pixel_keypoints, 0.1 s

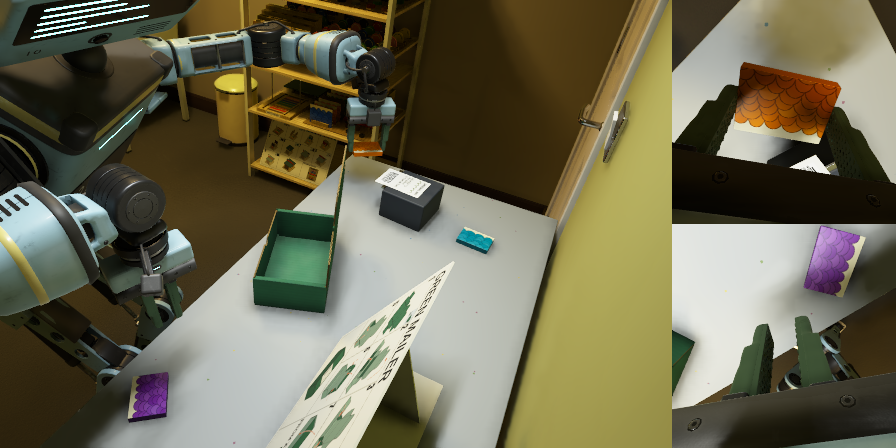R -253 133 722, 2 79 61, -78 39 -48, 20. L 78 -200 1237, -6 78 62, 99 -5 16, 73. Base. Camera 705, 7 -79 -62

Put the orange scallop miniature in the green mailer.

R310540500 L522314466534382467501383469 B500500500
